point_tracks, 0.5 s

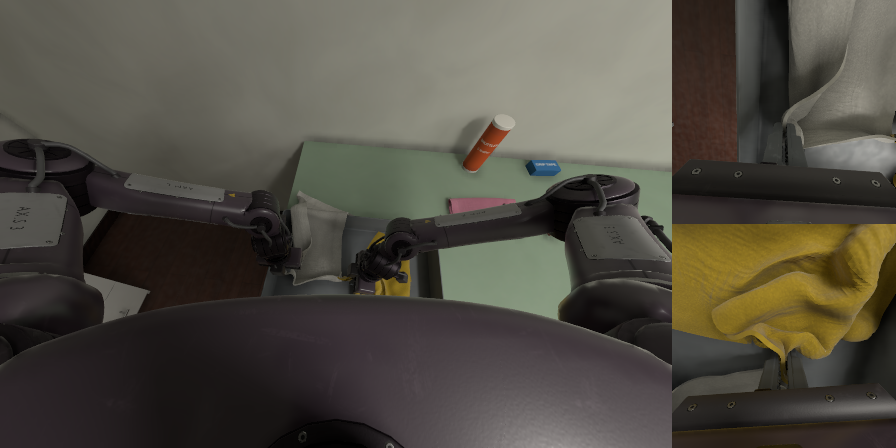R 55 173 695, -25 42 87, -12 88 -46, 7. L -150 132 677, -3 46 89, 100 10 -1, 3. Base. Head 0 62. Camera 726, 0 -47 -88
0: (367.2, 269.5, 0.590)
1: (353.0, 274.5, 0.701)
2: (352.2, 283.2, 0.688)
10: (277.8, 253.0, 0.570)
11: (289.3, 266.9, 0.677)
12: (281.6, 266.2, 0.677)
base: (0.000, 0.000, 0.000)
head: (0.001, 1.082)

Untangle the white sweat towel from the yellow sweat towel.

0: (368.1, 268.7, 0.591)
1: (355.9, 274.4, 0.702)
2: (355.2, 282.4, 0.691)
10: (277.5, 253.3, 0.582)
11: (289.2, 267.0, 0.689)
12: (281.1, 266.2, 0.689)
